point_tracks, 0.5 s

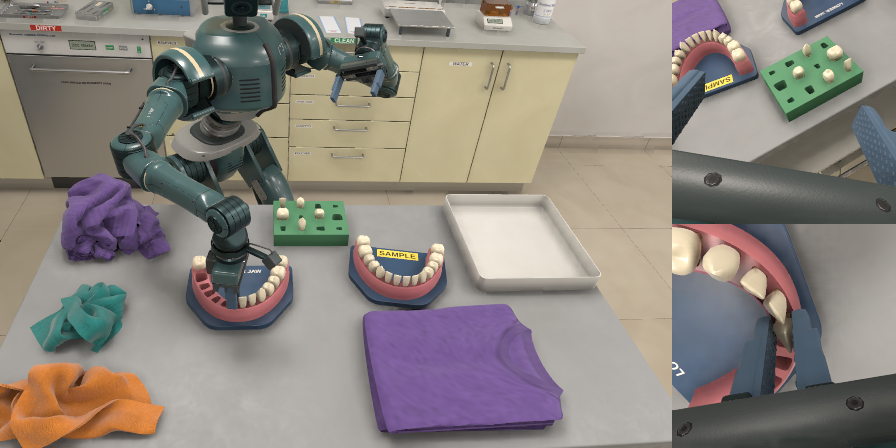R -206 151 1071, -8 79 61, -6 61 -79, 14. L 46 -336 1381, -27 87 -41, -84 -1 54, 110. Base. Camera 870, 8 -78 -62
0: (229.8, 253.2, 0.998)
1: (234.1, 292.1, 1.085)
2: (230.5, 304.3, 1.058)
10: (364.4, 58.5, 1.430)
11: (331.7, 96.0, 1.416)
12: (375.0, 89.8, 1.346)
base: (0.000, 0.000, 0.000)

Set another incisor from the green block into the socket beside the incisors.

0: (229.9, 255.3, 1.001)
1: (233.4, 296.4, 1.082)
2: (231.3, 303.6, 1.067)
10: (364.4, 58.5, 1.430)
11: (331.8, 96.0, 1.416)
12: (375.0, 89.9, 1.346)
